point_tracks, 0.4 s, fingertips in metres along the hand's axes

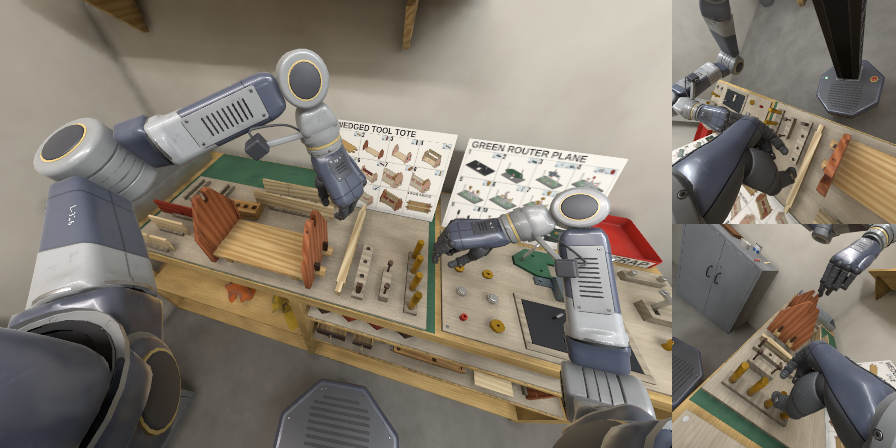R 253 87 522, -17 62 76, -97 -26 -1, 11, tips 15 29 124, 15 66 125, 7 43 74, -10 40 66, -21 39 59. L -9 -33 473, -13 36 93, -67 -72 19, 11, tips 15 -29 124, 15 -66 126, 7 -44 74, -10 -40 66, -21 -39 59. Base. Head 9 49. Camera 624, 0 -66 -75
0: (477.7, 229.5, 0.431)
1: (450.2, 262.4, 0.522)
2: (437.3, 258.9, 0.522)
3 thumb: (0.015, 0.029, 0.124)
4 index: (0.015, 0.066, 0.125)
5 middle: (0.007, 0.043, 0.074)
6 ring: (-0.010, 0.040, 0.066)
7 little: (-0.021, 0.039, 0.059)
10: (339.0, 175.6, 0.362)
11: (326.0, 201.9, 0.476)
12: (335.8, 212.3, 0.470)
13 thumb: (0.015, -0.029, 0.124)
14 index: (0.015, -0.066, 0.126)
15 middle: (0.007, -0.044, 0.074)
16 ring: (-0.010, -0.040, 0.066)
17 little: (-0.021, -0.039, 0.059)
base: (0.000, 0.000, 0.000)
head: (0.151, 0.850)

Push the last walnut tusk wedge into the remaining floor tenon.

0: (477.8, 229.4, 0.430)
1: (450.2, 262.3, 0.522)
2: (437.3, 258.8, 0.522)
3 thumb: (0.015, 0.028, 0.124)
4 index: (0.014, 0.066, 0.125)
10: (357.5, 211.5, 0.383)
11: (341.3, 224.7, 0.499)
12: (346.4, 237.8, 0.491)
14 index: (0.015, -0.066, 0.125)
17 little: (-0.022, -0.039, 0.059)
